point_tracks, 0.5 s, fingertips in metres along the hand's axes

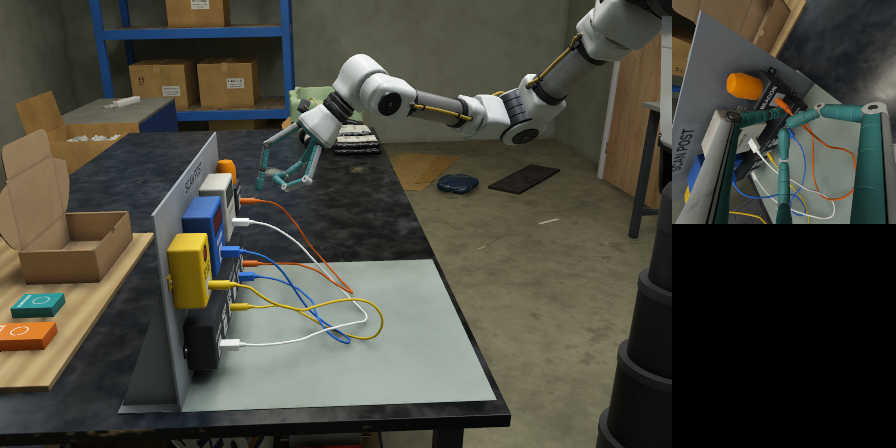R -146 -72 1161, -69 70 19, 72 62 32, 5, tips 0 -5 200, 9 5 161, -9 5 161. Camera 541, -2 -93 -36
0: (302.8, 143.4, 1.139)
1: (257.4, 182.9, 1.157)
2: (266.7, 190.8, 1.165)
3 thumb: (0.000, -0.005, 0.200)
4 index: (0.009, 0.005, 0.161)
5 middle: (-0.009, 0.005, 0.161)

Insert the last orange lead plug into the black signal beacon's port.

0: (355.7, 116.9, 1.094)
1: (310.8, 161.6, 1.118)
2: (322.2, 170.1, 1.125)
3 thumb: (0.000, 0.000, 0.199)
4 index: (0.014, 0.008, 0.146)
5 middle: (-0.013, 0.008, 0.146)
